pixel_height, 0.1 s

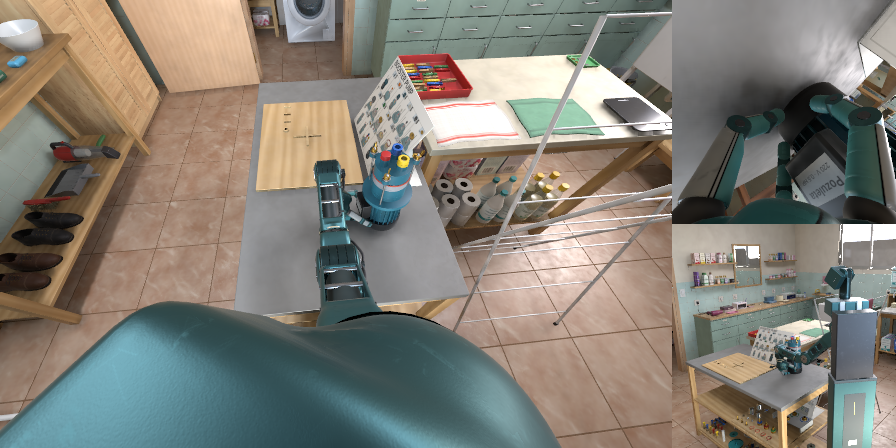R 79 710 489, 65 75 11, 74 -66 12, 51, tips 0 -8 153, 37 22 152, -44 25 154. Base. Head 34 57. Camera 734, 0 84 54, 100 0 0

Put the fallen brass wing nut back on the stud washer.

R363215026499503499484t500500500i496498500m509495498 B500500500
